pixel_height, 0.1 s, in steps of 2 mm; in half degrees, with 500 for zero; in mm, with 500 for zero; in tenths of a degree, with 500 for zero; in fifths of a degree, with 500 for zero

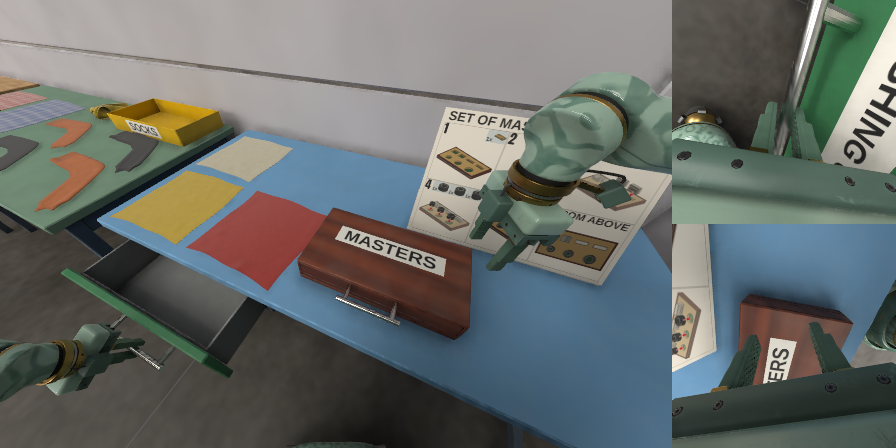R 259 306 238, 0 100 -1, -1 -1 -100, 57. L -483 591 158, 17 91 39, 37 -42 83, 17. Base. Head 0 46. Camera 1248, 0 72 70, 100 0 0

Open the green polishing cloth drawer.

R485247471 L121361326494500502499 B500500500 E499500
